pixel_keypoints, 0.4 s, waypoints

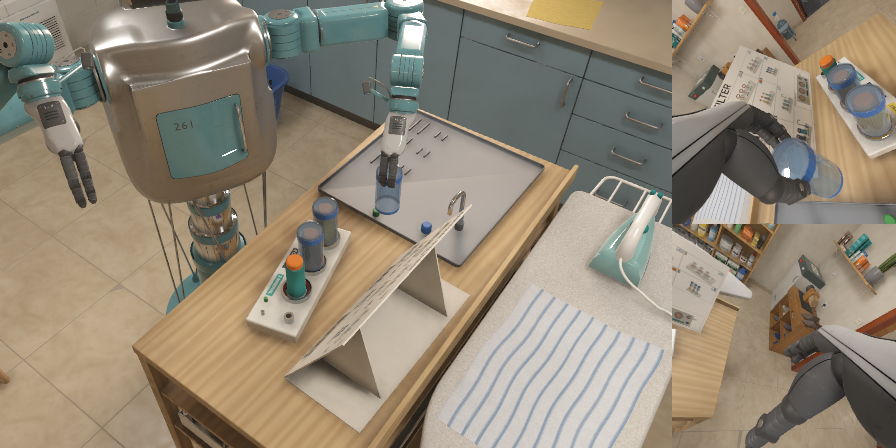R -427 -80 1055, 0 70 72, 43 65 -63, 96, tips 15 -12 123, 21 106 124, 4 106 125. L 119 -115 1396, 1 69 73, 16 -72 68, 50, tips 16 -13 124, 24 -79 125, 6 -78 125. Base. Camera 1142, 0 -70 -72

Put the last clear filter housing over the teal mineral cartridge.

R224340500 L518378430513433431521458438t502475495i499513498m500513497 B500500500
